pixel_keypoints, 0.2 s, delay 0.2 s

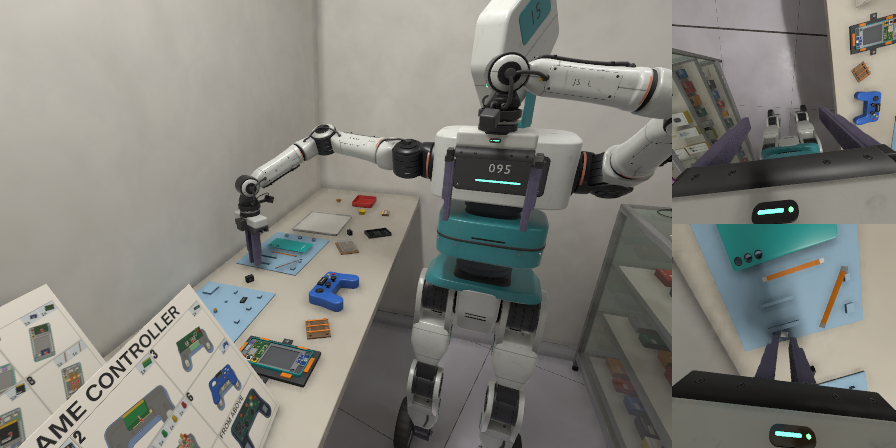R -272 121 1238, 1 92 38, 68 27 -68, 19. L 284 -11 706, 1 92 38, -91 -15 38, 128. Base. Camera 611, -1 -92 -38

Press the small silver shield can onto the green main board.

R415508505416554505422560505 L655398500 B500500500
